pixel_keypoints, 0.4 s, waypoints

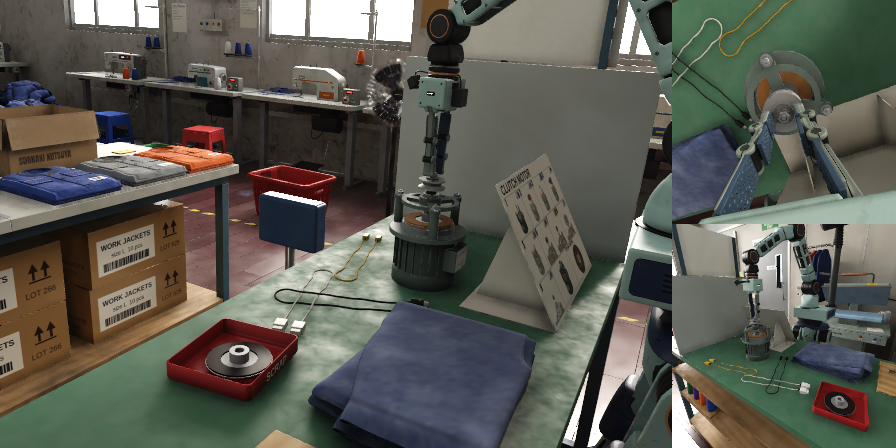R 210 -126 1260, -5 95 31, 60 -22 77, 28. Base. Camera 520, 5 -95 -31

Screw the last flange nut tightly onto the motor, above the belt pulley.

R602326500601414497592408503 B500500500
